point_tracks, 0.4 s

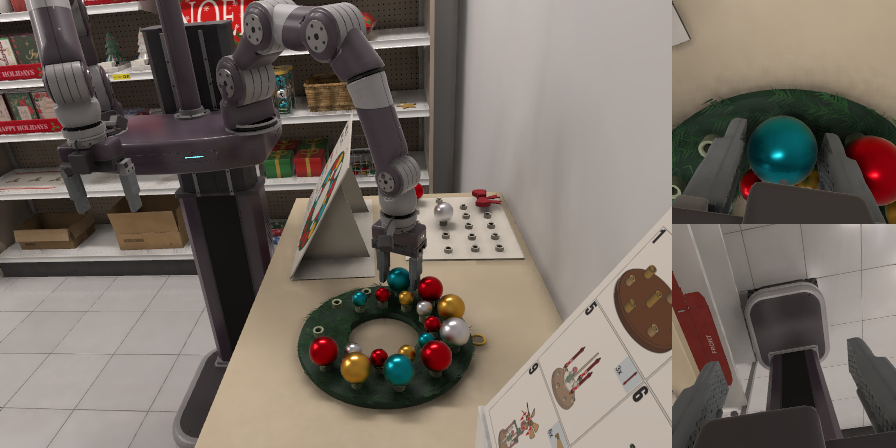R -427 -37 917, 8 88 46, -99 3 11, 94. L 128 110 983, 8 88 46, 85 19 -50, 57. Base. Camera 616, -8 -88 -46
0: (87.6, 142.0, 0.861)
1: (136.4, 202.2, 0.910)
2: (79.5, 204.3, 0.923)
10: (397.6, 225.1, 0.927)
11: (416.3, 282.3, 0.963)
12: (381.7, 273.0, 1.002)
base: (0.000, 0.000, 0.000)

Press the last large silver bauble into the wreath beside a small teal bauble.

0: (87.4, 141.9, 0.862)
1: (136.2, 202.1, 0.910)
2: (79.3, 204.3, 0.924)
10: (404.8, 195.5, 0.943)
11: (422.8, 252.8, 0.980)
12: (388.5, 244.8, 1.018)
